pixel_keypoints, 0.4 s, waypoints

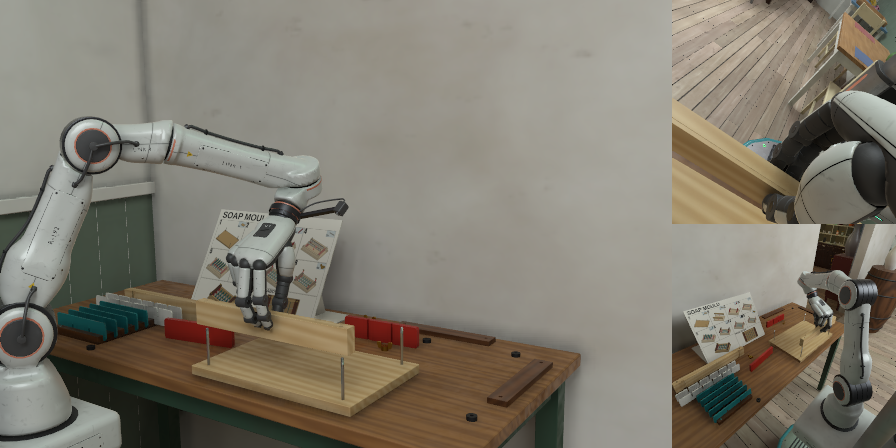R -129 178 1421, 1 99 15, -57 13 -81, 18, tips 22 48 176, 34 87 178, 10 87 178, -15 61 79, -31 60 72. Base. Camera 558, -2 -99 -16

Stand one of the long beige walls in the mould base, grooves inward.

R432552504437639499429644508t504532488i496484495m499484493r500500500l501500500 B500500500
